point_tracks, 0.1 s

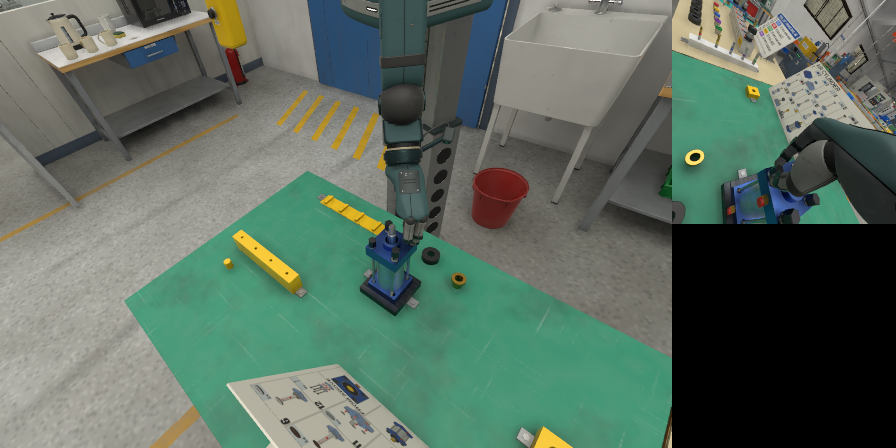R 143 22 600, 11 68 72, -4 73 -68, 2, tips 13 35 125, 18 58 126, 6 45 71. Base. Camera 645, -11 -68 -72
0: (414.9, 185.8, 0.513)
1: (409.7, 230.1, 0.608)
2: (411.1, 238.8, 0.593)
3: (0.013, 0.035, 0.125)
4: (0.018, 0.058, 0.126)
5: (0.006, 0.045, 0.071)
base: (0.000, 0.000, 0.000)

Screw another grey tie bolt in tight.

0: (414.8, 185.6, 0.513)
1: (409.6, 230.3, 0.607)
2: (410.9, 238.3, 0.593)
3: (0.017, 0.038, 0.123)
4: (0.016, 0.055, 0.124)
